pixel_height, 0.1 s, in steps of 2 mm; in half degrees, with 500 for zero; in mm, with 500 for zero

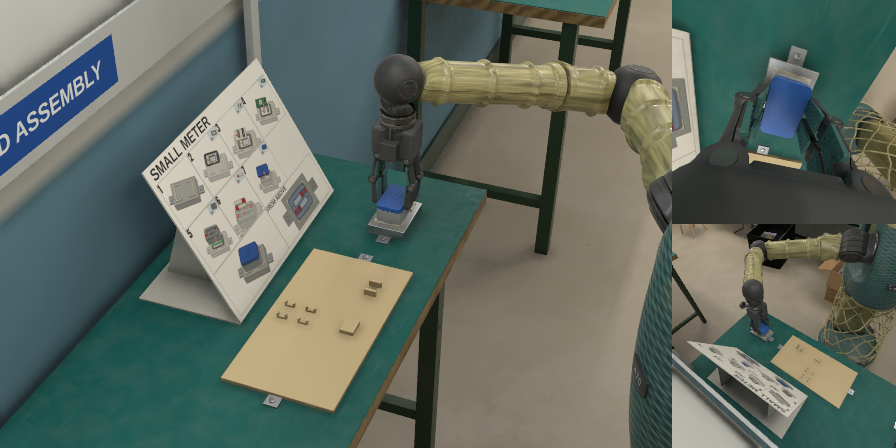R 97 1067 1597, 0 100 0, 92 0 -39, 48. Camera 1936, -1 58 81, 100 1 0

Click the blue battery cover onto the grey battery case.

R394196428499500500489
